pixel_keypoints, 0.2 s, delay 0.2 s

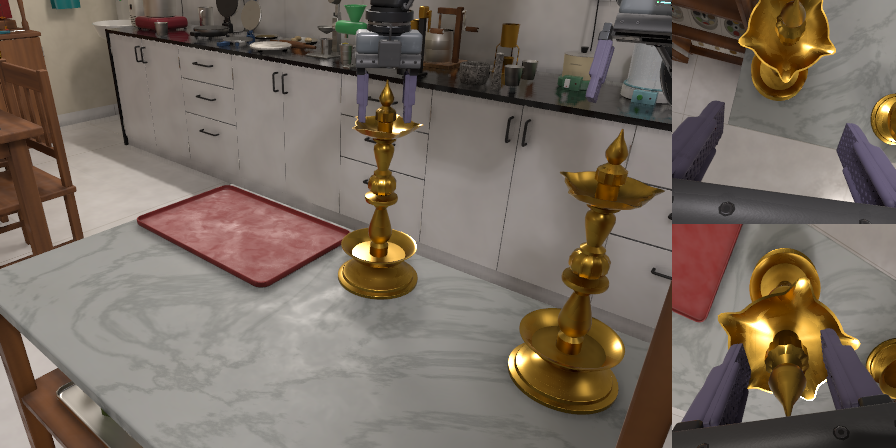R 76 -174 854, -1 90 44, 100 2 -1, 59. L 377 -159 680, -25 96 10, -81 -26 52, 94. Base. Camera 524, 1 -90 -44

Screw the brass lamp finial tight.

R552207495521327495574328495 L828166499 B500500500
